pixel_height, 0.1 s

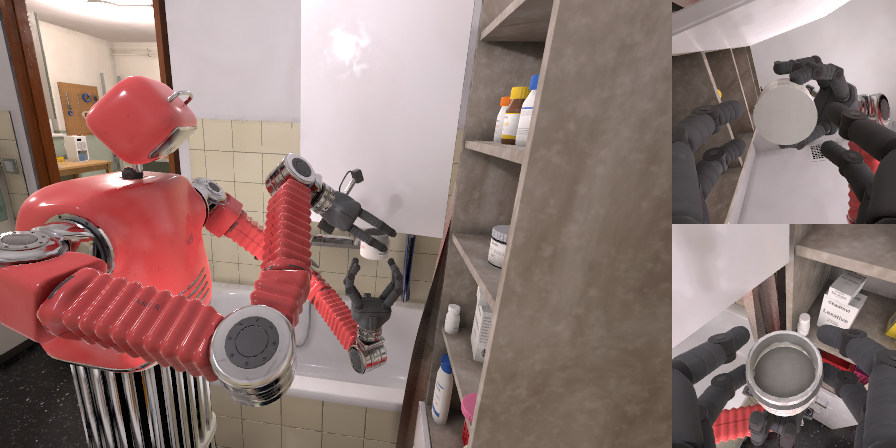R 102 232 705, 78 54 31, 37 0 -93, 53, tips 19 -35 147, 18 34 146, -18 35 147, -18 -35 147. L 98 309 704, 0 -100 0, -100 0 -4, 67, tips 18 41 147, 18 -41 147, -18 -41 147, -18 41 147. Camera 487, 1 29 96, 100 -4 0

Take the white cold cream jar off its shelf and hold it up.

R377235252500500500501t500500500i500500500m500488498r500512498 L373266178500500500499t500499500i500500500m500500500r500500500
